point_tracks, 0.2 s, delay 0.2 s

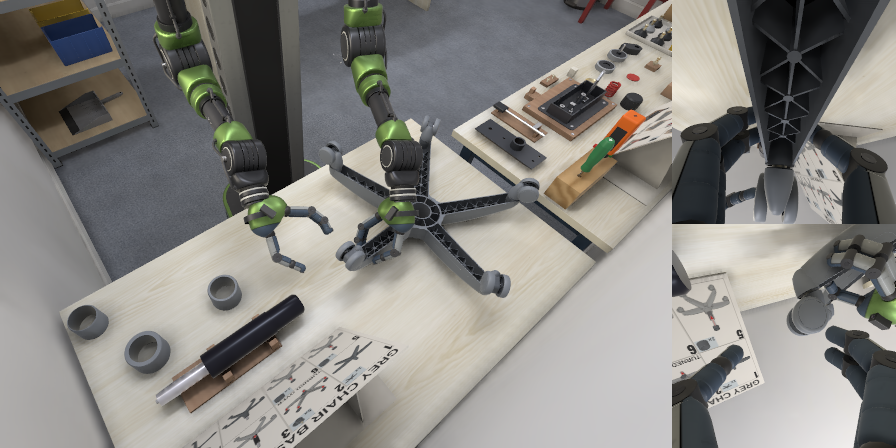R -50 48 796, 80 58 12, 54 -80 26, 81, tips 0 -50 145, 12 48 147, -12 48 146. L 81 67 904, -51 79 35, 69 62 -38, 29, tips 0 23 145, 12 -23 146, -12 -23 147. Base. Camera 855, 4 -56 -83
0: (264.3, 212.7, 0.781)
1: (298.0, 265.9, 0.783)
2: (324.5, 226.8, 0.809)
3: (0.000, -0.050, 0.145)
4: (0.012, 0.048, 0.147)
5: (-0.012, 0.048, 0.146)
10: (397.5, 211.1, 0.862)
11: (376.5, 257.8, 0.894)
12: (361.6, 244.5, 0.913)
13: (0.000, 0.023, 0.145)
14: (0.012, -0.023, 0.146)
15: (-0.012, -0.023, 0.147)
base: (0.000, 0.000, 0.000)

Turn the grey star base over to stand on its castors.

0: (245.3, 207.7, 0.726)
1: (287.4, 260.6, 0.737)
2: (311.2, 216.0, 0.762)
3: (0.000, -0.049, 0.145)
4: (0.012, 0.049, 0.147)
5: (-0.012, 0.049, 0.146)
10: (409.1, 191.9, 0.831)
11: (380.5, 239.0, 0.839)
12: (369.1, 229.4, 0.852)
13: (0.000, 0.000, 0.135)
14: (0.012, -0.005, 0.140)
15: (-0.012, -0.004, 0.140)
base: (0.000, 0.000, -0.001)
